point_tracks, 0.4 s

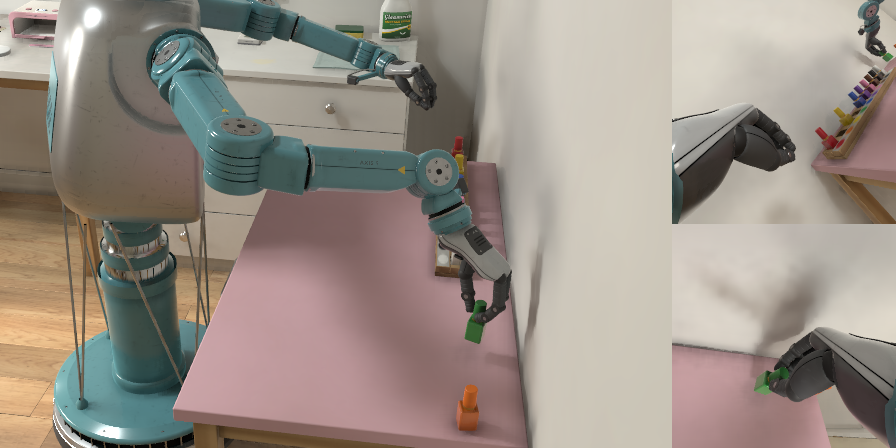R 218 129 1202, -3 86 50, 72 37 -58, 9, tips 15 34 124, 21 61 126, 4 55 125. L 214 -285 1876, 49 87 -6, -53 35 77, 0, tips 14 -43 124, 21 -53 125, 4 -49 125. Base. Camera 1560, 3 -86 -51
0: (488.3, 240.4, 1.141)
1: (470.2, 303.5, 1.210)
2: (486.3, 311.8, 1.193)
3: (0.015, 0.034, 0.124)
4: (0.021, 0.061, 0.126)
5: (0.004, 0.055, 0.125)
10: (400.4, 59.6, 1.883)
11: (422.7, 105.0, 1.883)
12: (427.8, 101.1, 1.868)
13: (0.014, -0.043, 0.124)
14: (0.021, -0.053, 0.125)
15: (0.004, -0.049, 0.125)
base: (0.000, 0.000, 0.000)

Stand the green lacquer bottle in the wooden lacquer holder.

0: (456.2, 228.2, 1.142)
1: (442.6, 293.4, 1.208)
2: (453.4, 298.7, 1.196)
3: (0.016, 0.046, 0.121)
4: (0.021, 0.051, 0.122)
5: (0.004, 0.053, 0.123)
10: (400.3, 59.6, 1.883)
11: (422.5, 105.0, 1.883)
12: (427.7, 101.1, 1.868)
13: (0.013, -0.045, 0.123)
14: (0.021, -0.051, 0.124)
